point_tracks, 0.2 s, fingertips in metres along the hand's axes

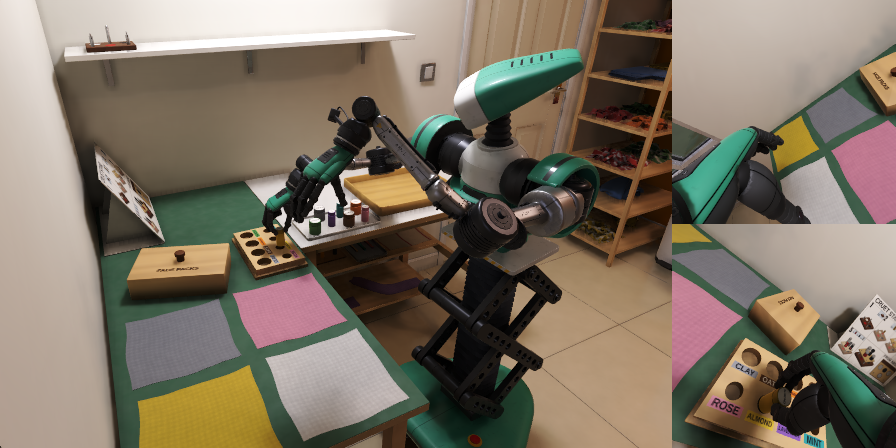R -178 17 1494, 1 88 47, -94 16 -29, 19, tips 16 31 124, 24 63 125, 6 66 125, -10 43 56, -22 42 51. L -35 -36 1005, 0 89 46, 86 -24 45, 96, tips 15 12 123, 21 -106 124, 4 -106 125, -13 -107 122, -28 -104 102. Base. Camera 815, 0 -88 -47
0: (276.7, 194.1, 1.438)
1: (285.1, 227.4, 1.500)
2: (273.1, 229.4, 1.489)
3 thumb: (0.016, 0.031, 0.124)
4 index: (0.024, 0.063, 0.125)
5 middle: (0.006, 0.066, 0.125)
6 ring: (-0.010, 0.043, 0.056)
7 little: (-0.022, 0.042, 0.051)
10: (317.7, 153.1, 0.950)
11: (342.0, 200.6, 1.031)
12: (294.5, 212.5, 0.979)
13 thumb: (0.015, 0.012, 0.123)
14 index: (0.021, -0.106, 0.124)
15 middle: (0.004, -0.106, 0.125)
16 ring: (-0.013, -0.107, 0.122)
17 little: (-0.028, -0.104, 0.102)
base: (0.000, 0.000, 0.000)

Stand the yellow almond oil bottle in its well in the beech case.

0: (276.9, 194.4, 1.440)
1: (282.7, 228.1, 1.499)
2: (275.3, 229.3, 1.492)
3 thumb: (0.017, 0.044, 0.120)
4 index: (0.023, 0.058, 0.124)
5 middle: (0.006, 0.058, 0.122)
6 ring: (-0.010, 0.043, 0.055)
10: (317.7, 153.0, 0.950)
11: (342.0, 200.5, 1.031)
12: (294.6, 212.5, 0.980)
